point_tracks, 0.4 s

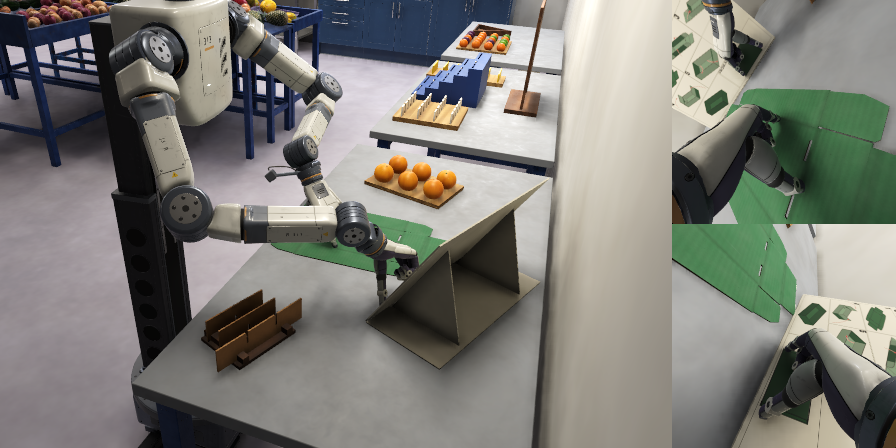R 143 146 1241, 27 94 23, 67 -35 66, 68, tips 18 -13 123, 14 97 126, 6 44 75, -10 40 66, -22 39 60. L -35 24 1480, 7 82 57, -53 -46 72, 71, tips 13 9 122, 16 -109 122, 6 -44 74, -10 -40 66, -22 -39 60. Base. Camera 1624, 4 -87 -50
0: (386.0, 238.4, 1.213)
1: (387.1, 297.1, 1.212)
2: (410.6, 280.2, 1.270)
3: (0.018, -0.013, 0.123)
4: (0.014, 0.097, 0.126)
5: (0.006, 0.044, 0.075)
6: (-0.010, 0.040, 0.066)
7: (-0.022, 0.039, 0.060)
10: (317.7, 194.0, 1.411)
11: (313.2, 224.2, 1.513)
12: (330.7, 240.2, 1.448)
13: (0.013, 0.009, 0.122)
14: (0.016, -0.109, 0.122)
15: (0.006, -0.044, 0.074)
16: (-0.010, -0.040, 0.066)
17: (-0.022, -0.039, 0.060)
base: (0.000, 0.000, 0.000)

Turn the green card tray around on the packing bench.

0: (388.9, 242.0, 1.209)
1: (391.1, 300.4, 1.208)
2: (412.9, 284.0, 1.264)
3: (0.009, -0.009, 0.123)
4: (0.012, 0.097, 0.125)
5: (0.006, 0.044, 0.074)
6: (-0.010, 0.041, 0.067)
7: (-0.021, 0.039, 0.060)
10: (317.7, 198.2, 1.426)
11: (314.9, 229.8, 1.521)
12: (329.6, 242.8, 1.466)
13: (0.019, 0.008, 0.123)
14: (0.016, -0.108, 0.122)
16: (-0.011, -0.039, 0.067)
17: (-0.021, -0.038, 0.060)
